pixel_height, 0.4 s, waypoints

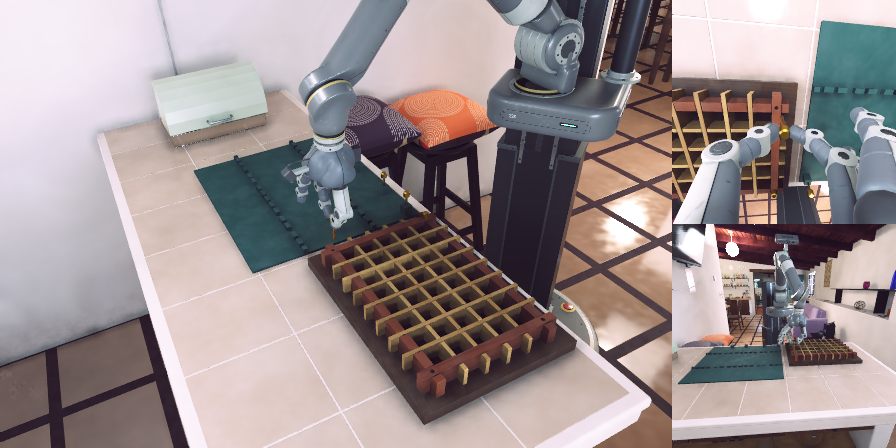R -47 647 943, -3 100 8, -44 -9 89, 11, tips 0 -17 175, 30 95 176, 0 17 177, -30 95 176. Base. Camera 794, -4 58 81, 100 6 0

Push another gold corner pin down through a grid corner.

R331220139499500501489t500509497i500500500m500486495r500500500 B500500500
